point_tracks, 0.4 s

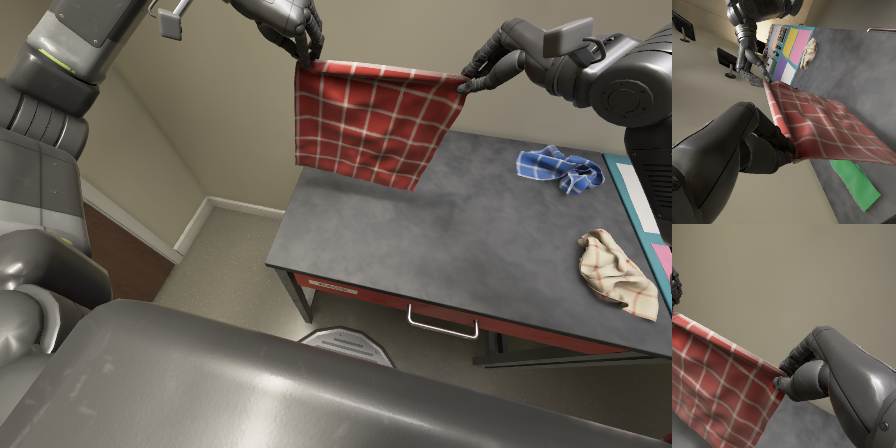R 211 -235 415, -42 5 91, 2 -100 7, 0, tips 13 37 125, 17 49 125, 4 50 127, -13 47 122, -28 49 109. L -52 -290 445, 32 10 94, -90 -27 34, 0, tips 11 -40 125, 22 -47 124, 4 -50 126, -13 -47 122, -27 -49 110. Base. Head 14 58. Camera 1410, 0 -52 -86
0: (550.2, 24.6, 0.307)
1: (463.5, 86.3, 0.415)
2: (463.3, 74.6, 0.416)
3: (0.013, 0.037, 0.125)
4: (0.017, 0.049, 0.125)
5: (0.004, 0.050, 0.127)
6: (-0.013, 0.047, 0.122)
7: (-0.028, 0.049, 0.109)
10: (266.3, -6.5, 0.332)
11: (300.9, 58.2, 0.449)
12: (310.7, 58.7, 0.442)
13: (0.011, -0.040, 0.125)
14: (0.022, -0.047, 0.124)
15: (0.004, -0.050, 0.126)
16: (-0.013, -0.047, 0.122)
17: (-0.027, -0.049, 0.110)
base: (0.000, 0.000, 0.000)
head: (0.238, 1.009)

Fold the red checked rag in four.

0: (551.1, 21.3, 0.304)
1: (464.3, 84.0, 0.413)
2: (464.1, 72.2, 0.414)
3: (0.018, 0.061, 0.116)
4: (0.019, 0.037, 0.120)
5: (0.005, 0.041, 0.122)
6: (-0.013, 0.048, 0.122)
7: (-0.028, 0.050, 0.109)
10: (266.0, -5.3, 0.333)
11: (300.2, 58.4, 0.450)
12: (310.0, 59.0, 0.443)
13: (0.017, -0.064, 0.116)
14: (0.020, -0.036, 0.120)
15: (0.005, -0.044, 0.122)
